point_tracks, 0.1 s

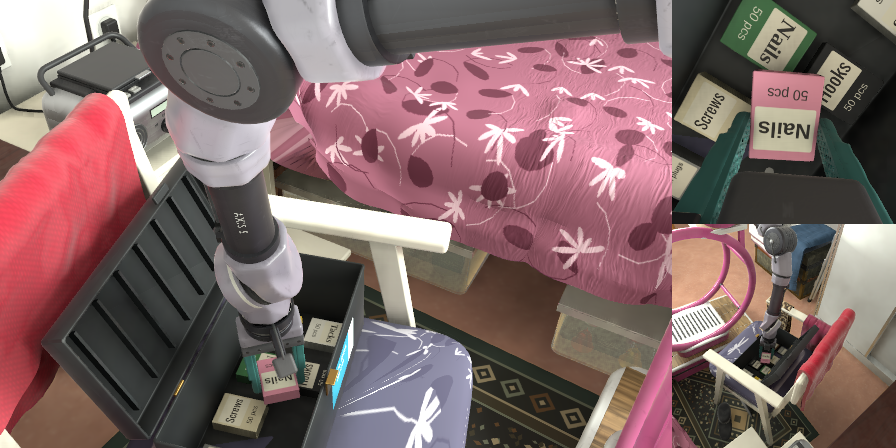R -82 221 962, 3 70 72, 97 -19 15, 51. Camera 1269, -1 -76 -65
0: (269.0, 328.6, 0.876)
1: (252.6, 383.6, 0.957)
2: (301.6, 372.5, 0.967)

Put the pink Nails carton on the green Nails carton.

0: (268.7, 316.5, 0.893)
1: (252.2, 378.7, 0.963)
2: (292.6, 355.1, 0.993)
